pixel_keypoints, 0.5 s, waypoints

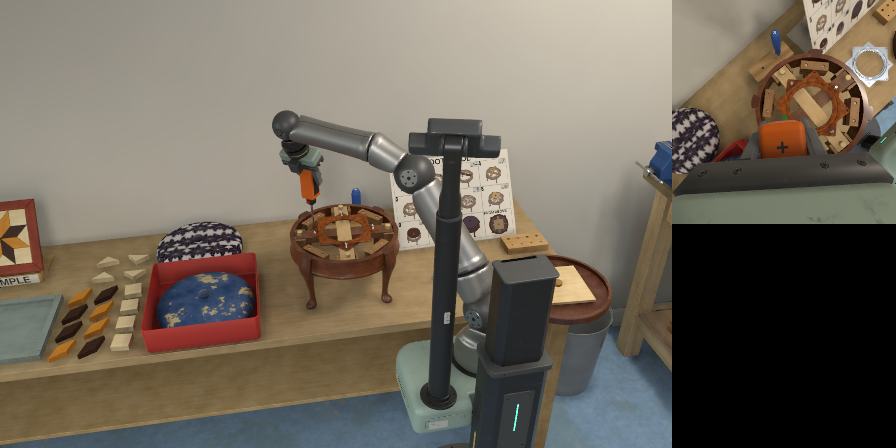R -72 -131 1804, 25 57 78, 86 24 -45, 42. Base. Camera 1224, -5 -84 -53

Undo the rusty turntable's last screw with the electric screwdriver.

R463397504468435502482440505
